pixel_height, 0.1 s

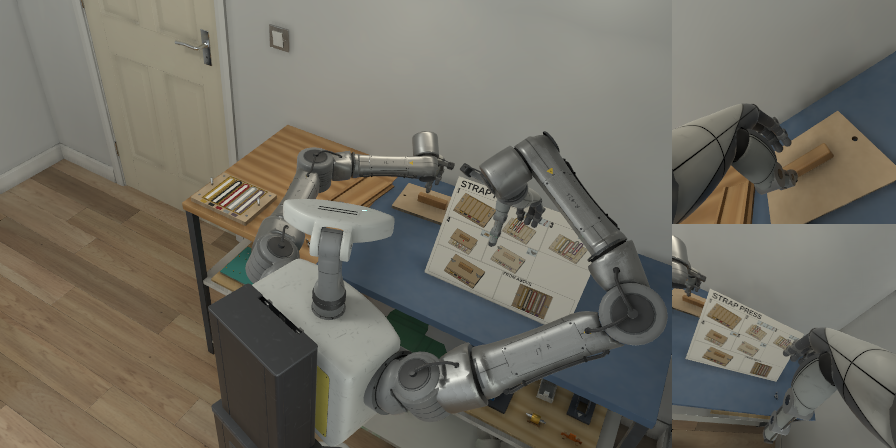R 414 855 1007, -1 100 -1, 77 1 64, 104, tips 9 -10 133, 25 112 135, 7 113 135, -11 113 131. L 358 1164 1580, -2 100 0, -44 -1 -90, 36, tips 14 -25 134, 26 -77 135, 7 -77 135, -10 -43 71. Base. Camera 1258, 2 65 76, 100 -4 0

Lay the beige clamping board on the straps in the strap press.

R507227404t500500500i500500500r500500500 L434189071500503498500t500500500m500500500r500500500 B500500500
